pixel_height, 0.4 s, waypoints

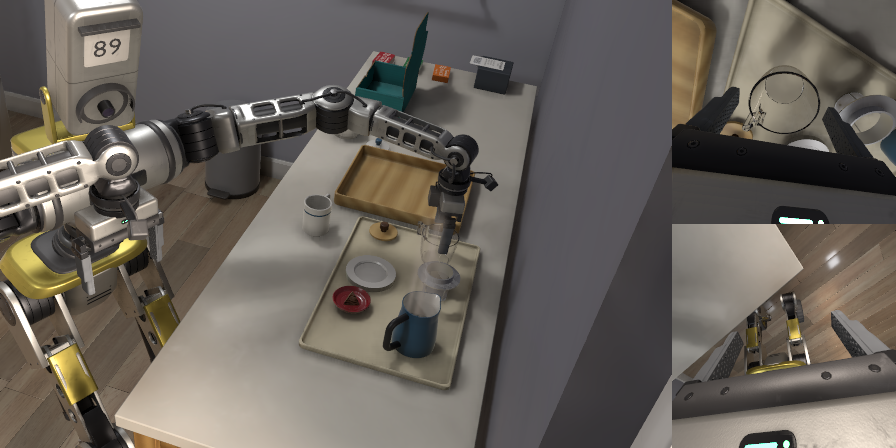R -258 733 835, 0 100 0, -68 0 -73, 110. L 329 922 1252, 0 100 0, -5 0 -100, 104. Base. Camera 1005, 6 59 80, 100 -10 0

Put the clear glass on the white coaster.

L439238067500500500500 B500500500
